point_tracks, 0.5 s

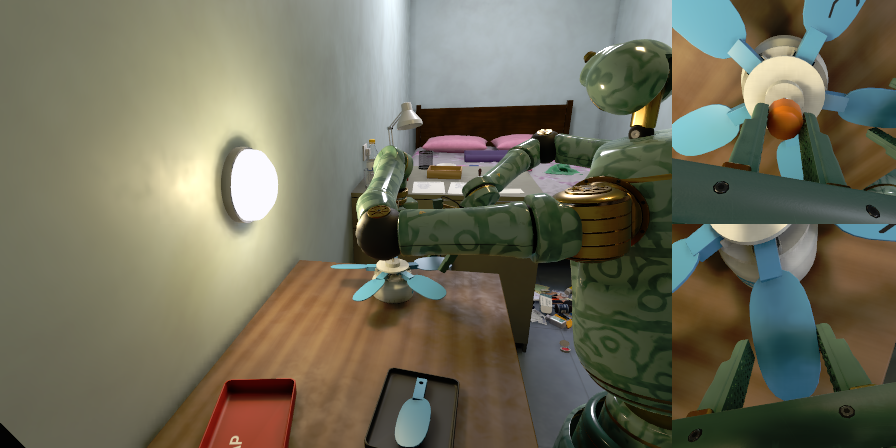R 265 101 1069, -49 86 14, -26 -30 92, 55. L 142 59 1016, 5 94 34, 97 -12 20, 28. Base. Camera 1317, -5 -94 -34
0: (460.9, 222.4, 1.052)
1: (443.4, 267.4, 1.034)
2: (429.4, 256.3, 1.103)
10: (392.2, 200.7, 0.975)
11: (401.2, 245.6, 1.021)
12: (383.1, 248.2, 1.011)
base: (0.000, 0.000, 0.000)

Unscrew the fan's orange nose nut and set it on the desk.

0: (460.9, 222.4, 1.052)
1: (443.5, 267.4, 1.034)
2: (429.5, 256.3, 1.103)
10: (395.9, 204.1, 0.915)
11: (399.8, 252.6, 0.957)
12: (391.5, 253.5, 0.955)
